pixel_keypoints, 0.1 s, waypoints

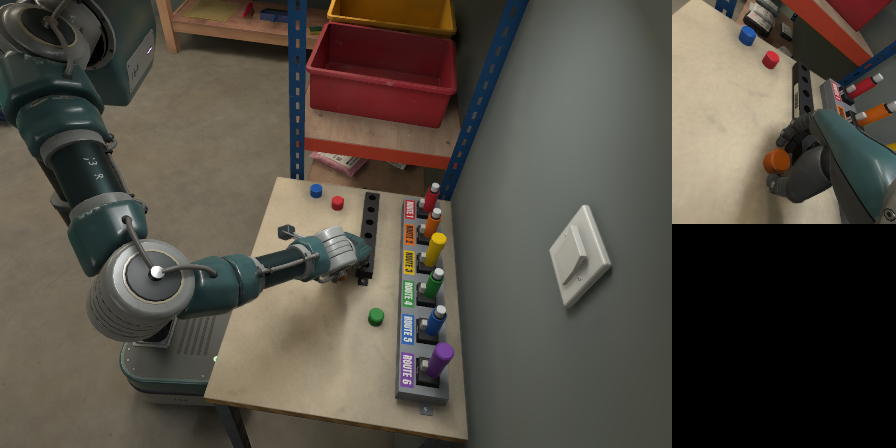R 10 100 928, -7 65 75, 43 -66 61, 37, tips 15 20 124, 23 72 125, 6 72 125, -10 41 66, -21 39 59. Base. Camera 786, 7 -66 -75

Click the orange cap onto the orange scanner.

R508516504499579506508555501t500504500i500495500m500495500r500500499l500500500 B500500500
